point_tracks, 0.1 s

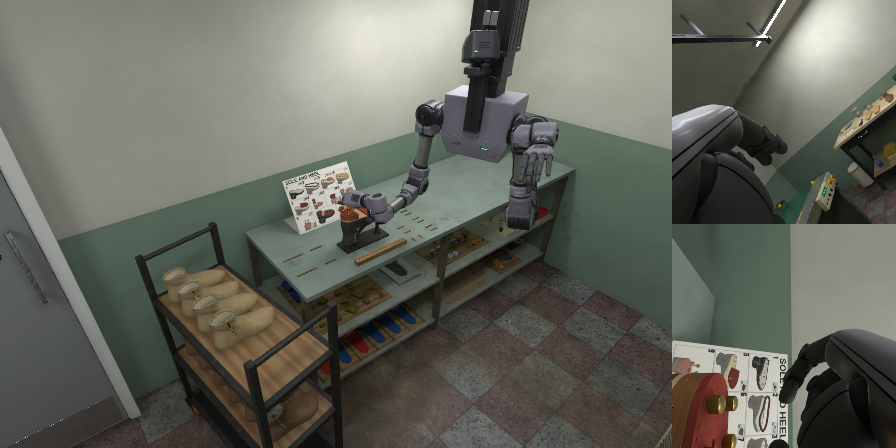R 62 -99 1961, -9 2 100, -97 -24 -8, 17, tips 15 24 108, 23 69 110, 5 43 74, -11 40 66, -27 37 59. L 555 -115 1185, -21 97 -11, 49 20 85, 96, tips 15 12 123, 26 -105 124, 5 -106 125, -16 -106 122, -40 -102 103. Base. Camera 1232, -3 -84 -54
0: (351.2, 200.5, 1.841)
1: (351.6, 203.4, 1.962)
2: (344.2, 201.5, 1.959)
3: (0.015, 0.024, 0.108)
4: (0.023, 0.069, 0.110)
5: (0.005, 0.043, 0.074)
6: (-0.011, 0.040, 0.066)
7: (-0.027, 0.037, 0.059)
10: (532.6, 143.9, 1.198)
11: (528.1, 188.6, 1.234)
12: (524.2, 177.3, 1.136)
13: (0.015, 0.012, 0.123)
14: (0.026, -0.105, 0.124)
15: (0.005, -0.106, 0.125)
16: (-0.016, -0.106, 0.122)
17: (-0.040, -0.102, 0.103)
base: (0.000, 0.000, 0.000)

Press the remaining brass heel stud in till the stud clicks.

0: (352.2, 196.5, 1.842)
1: (353.4, 203.6, 1.961)
2: (343.6, 200.5, 1.958)
3: (0.015, 0.014, 0.110)
4: (0.024, 0.079, 0.112)
5: (0.005, 0.044, 0.074)
10: (532.6, 143.9, 1.198)
11: (528.1, 188.7, 1.234)
12: (524.2, 177.3, 1.136)
